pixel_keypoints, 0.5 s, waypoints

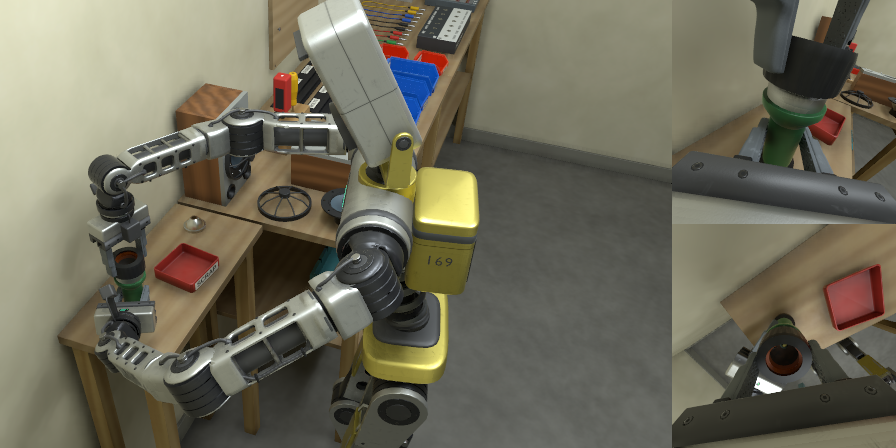R -423 73 1390, -4 78 62, 60 -48 64, 66. L -427 144 1446, -12 -43 89, 99 -3 12, 42. Base. Camera 1960, 4 -78 -62

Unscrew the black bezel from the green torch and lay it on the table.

R282482501296570502287537500 L290651501311603501286605502 B500500500
